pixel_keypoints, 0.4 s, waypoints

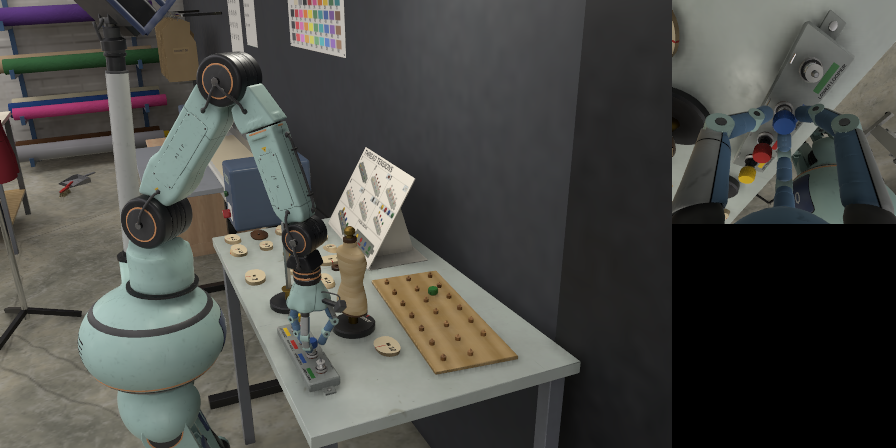R -54 259 1366, 4 94 35, -94 15 -30, 30, tips 0 -23 146, 20 12 146, -20 12 147. Base. Camera 782, -5 -93 -35

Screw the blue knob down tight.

R472600500479664512469683488t500500501i501500501m499501500 B500500500
